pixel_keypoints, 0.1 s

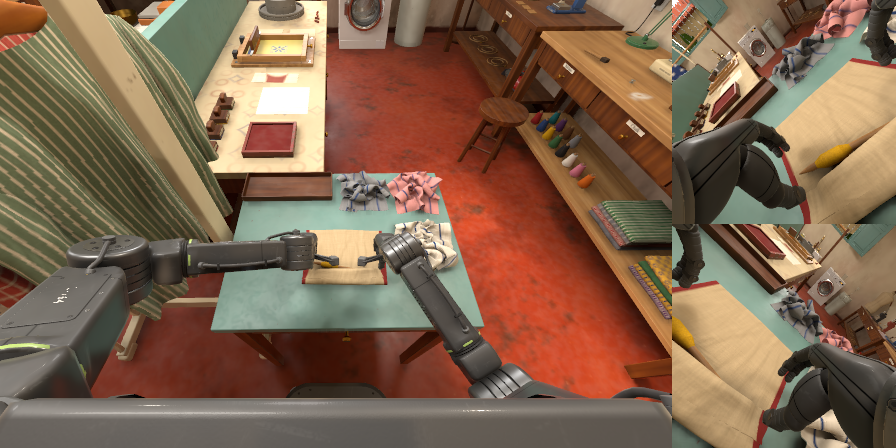R 121 93 738, 0 62 78, 0 -78 62, 44, tips 12 11 105, 20 67 105, 5 67 105, -8 34 55, -18 33 50. L -68 91 737, 0 62 78, 0 78 -62, 46, tips 12 -10 105, 20 -68 105, 6 -69 105, -8 -34 56, -18 -32 50. Base. Head 0 54. Camera 1500, 0 -58 -82

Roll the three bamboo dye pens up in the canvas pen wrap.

R548508501543566496541528510t500490500i500510500m500510500r500500499l501500499 L472508501474564496476526509t500509500i500491500m500492500r500500500l500500500 B500500500 E501500
